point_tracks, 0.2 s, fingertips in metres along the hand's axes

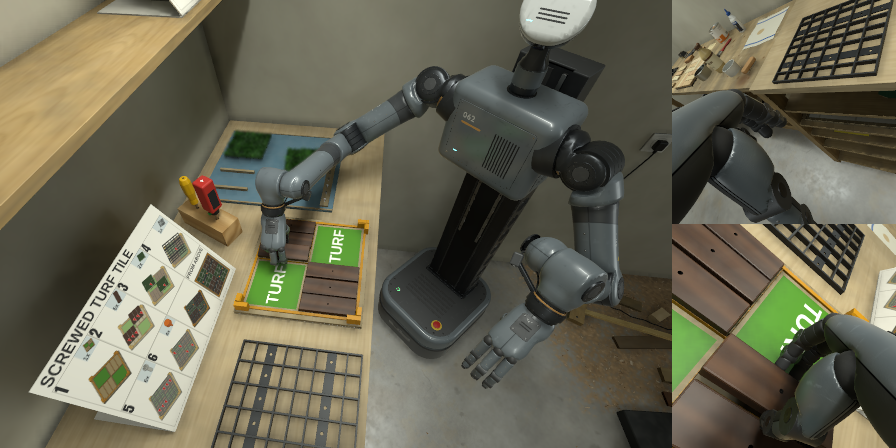R -154 76 998, 3 47 88, -12 88 -46, 43, tips 17 17 123, 26 76 124, 6 77 124, -14 43 56. L 312 254 689, 0 63 77, 77 -49 40, 96, tips 17 13 122, 29 -106 123, 6 -107 125, -18 -107 121. Base. Camera 1726, 0 -63 -77
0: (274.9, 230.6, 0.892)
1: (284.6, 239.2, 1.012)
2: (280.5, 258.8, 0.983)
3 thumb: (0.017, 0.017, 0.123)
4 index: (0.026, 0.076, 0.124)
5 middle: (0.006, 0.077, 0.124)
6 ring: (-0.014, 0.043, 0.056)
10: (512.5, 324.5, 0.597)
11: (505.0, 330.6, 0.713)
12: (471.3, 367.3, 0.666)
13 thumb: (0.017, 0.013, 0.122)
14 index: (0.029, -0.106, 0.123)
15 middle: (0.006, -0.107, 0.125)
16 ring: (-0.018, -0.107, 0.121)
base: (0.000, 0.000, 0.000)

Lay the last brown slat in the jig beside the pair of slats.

0: (275.1, 231.6, 0.895)
1: (284.2, 242.3, 1.012)
2: (281.1, 257.3, 0.990)
3 thumb: (0.018, 0.030, 0.121)
4 index: (0.025, 0.069, 0.123)
5 middle: (0.006, 0.071, 0.122)
6 ring: (-0.013, 0.043, 0.056)
10: (512.6, 324.5, 0.596)
11: (505.0, 330.6, 0.712)
12: (471.3, 367.3, 0.666)
base: (0.000, 0.000, 0.001)
